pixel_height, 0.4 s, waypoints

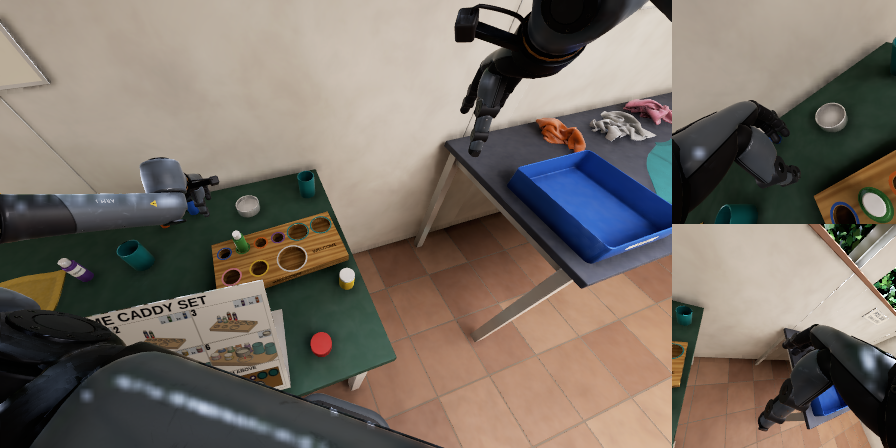R 220 235 382, 0 100 0, 28 0 96, 96, tips 17 -13 122, 29 106 123, 6 107 125, -18 107 121. L -377 567 516, 1 100 0, 36 -1 -93, 48, tips 16 -14 124, 26 -79 125, 6 -79 124, -13 -40 66. Base. Head 16 52. Camera 732, 0 79 62, 100 0 0

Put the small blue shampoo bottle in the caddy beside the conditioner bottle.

R474125497t500500500 L173182159500500501501t500500500i500499500m500499500r500500500 B500500500
